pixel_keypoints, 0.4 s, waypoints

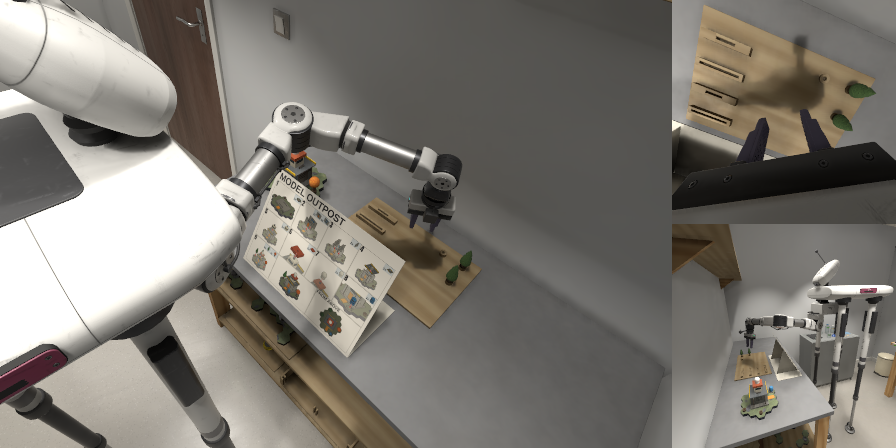R 238 3 1063, -5 54 84, 98 17 -5, 45. Base. Camera 931, 7 -67 -74

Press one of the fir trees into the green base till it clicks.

R638505469612539471635553459 B500500500
